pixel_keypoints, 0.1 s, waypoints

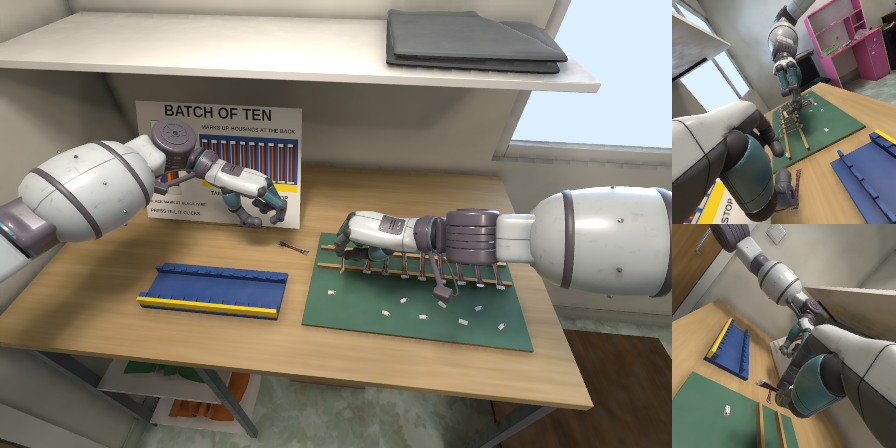R 21 58 668, -42 38 83, -83 -53 -17, 0, tips 21 51 152, 25 66 154, 9 55 80. L -154 -1 740, 32 74 59, -94 16 31, 9, tips 24 -37 133, 26 -79 135, 9 -54 92. Base. Head 0 46. Camera 631, 0 -70 -72

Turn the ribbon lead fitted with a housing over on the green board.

R525499512513539515504533519t501512496i502488496m500500500 L394436512414500513424498517t500500500i500501500m500500499 B500500500 E501500
